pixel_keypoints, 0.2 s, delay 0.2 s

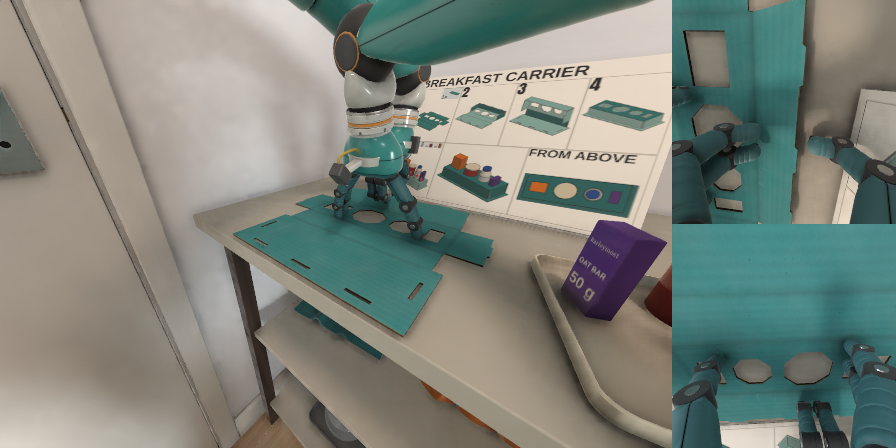R 67 -10 389, 15 78 61, -79 -28 55, 126, tips 0 -75 146, 12 73 147, -12 74 147. L 114 -52 490, -8 93 37, 65 -23 72, 45, tips 0 32 130, 12 -30 130, -12 -30 130. Base. Head 34 25. Camera 175, 0 -90 -43

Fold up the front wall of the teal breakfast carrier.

R536406525575520532507486514t500519506i500482505m500500500 L522382587524460574508465580t500500499i500499500m500499500 B500500500
